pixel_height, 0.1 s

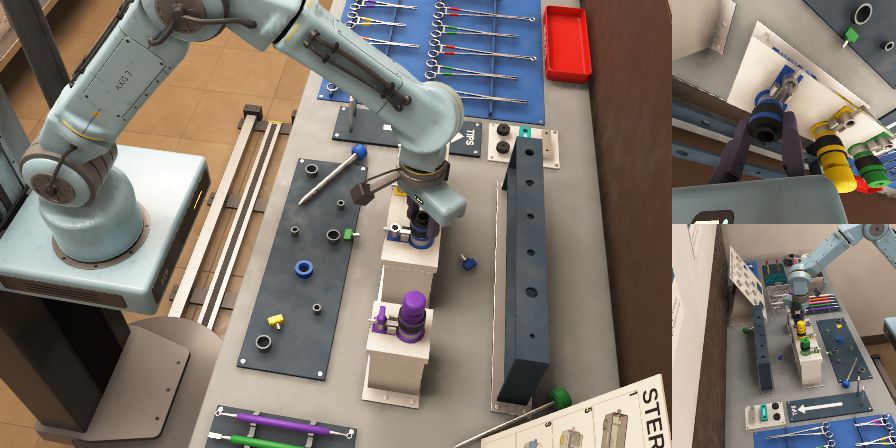R 120 756 637, 1 100 0, -58 1 81, 35. Base. Camera 917, 0 77 63, 100 0 0

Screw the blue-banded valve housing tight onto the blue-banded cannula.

R420212160500555499466 B500500500
